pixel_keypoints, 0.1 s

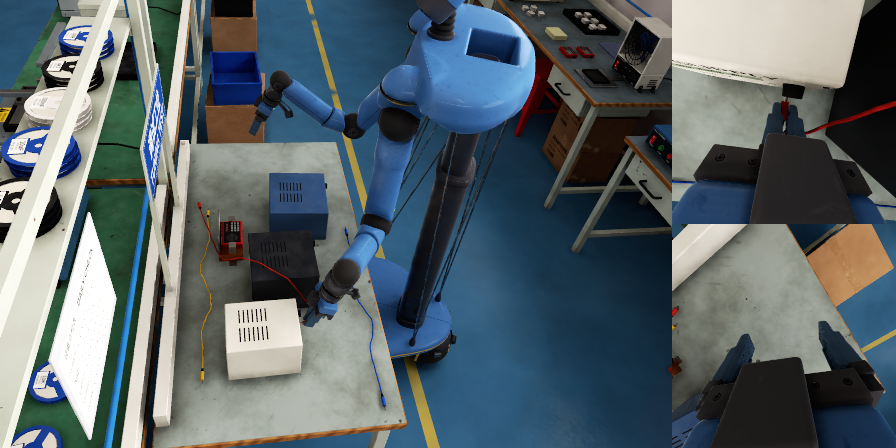R -301 -385 2062, -45 57 69, 27 -65 71, 94. L -78 282 1564, -47 68 56, -16 -69 70, 10. Base. Camera 1352, 9 -72 -69

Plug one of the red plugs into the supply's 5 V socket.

R433317500 L491611499472644497473652501 B500500500
